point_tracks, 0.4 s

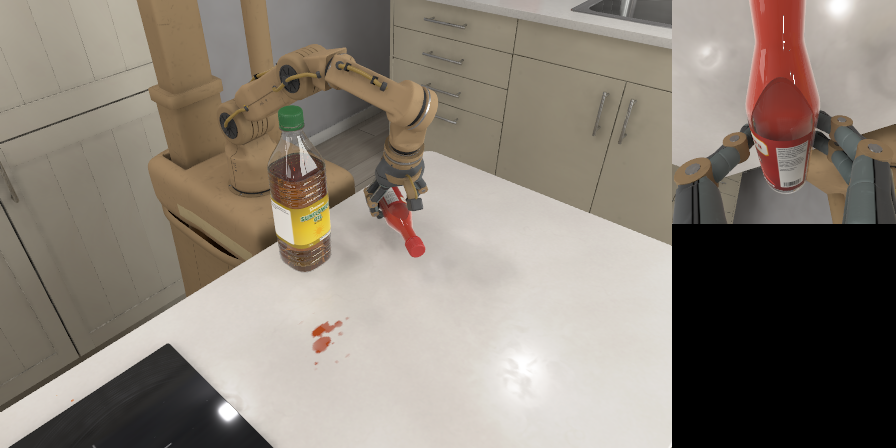R 99 -32 942, -3 58 82, -97 20 -17, 38, tips 0 -26 122, 10 26 123, -10 26 123. Camera 1516, -5 -80 -60
0: (401.1, 157.4, 0.844)
1: (408.3, 201.1, 0.947)
2: (376.3, 207.5, 0.937)
3: (0.000, -0.026, 0.122)
4: (0.010, 0.026, 0.123)
5: (-0.010, 0.026, 0.123)

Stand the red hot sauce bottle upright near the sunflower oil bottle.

0: (398.5, 150.8, 0.828)
1: (402.9, 202.5, 0.922)
2: (379.1, 208.6, 0.912)
3: (0.000, -0.001, 0.112)
4: (0.010, 0.004, 0.117)
5: (-0.010, 0.005, 0.117)
